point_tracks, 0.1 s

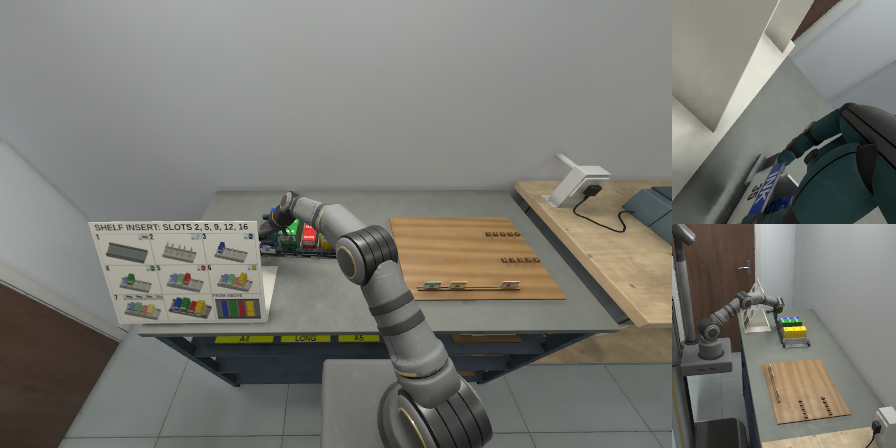R -233 73 782, -6 66 75, -100 -8 -1, 30, tips 13 10 104, 13 68 105, 5 38 53. Base. Head 0 46. Camera 682, 0 -70 -72
0: (259.0, 220.7, 0.692)
1: (273.0, 245.3, 0.782)
2: (258.1, 244.1, 0.781)
3: (0.013, 0.010, 0.104)
4: (0.013, 0.068, 0.105)
5: (0.005, 0.038, 0.053)
base: (0.000, 0.000, 0.000)
head: (0.000, 0.801)

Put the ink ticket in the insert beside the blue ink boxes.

0: (260.7, 221.6, 0.697)
1: (271.5, 244.8, 0.789)
2: (261.2, 243.8, 0.788)
3: (0.014, 0.022, 0.103)
4: (0.014, 0.056, 0.104)
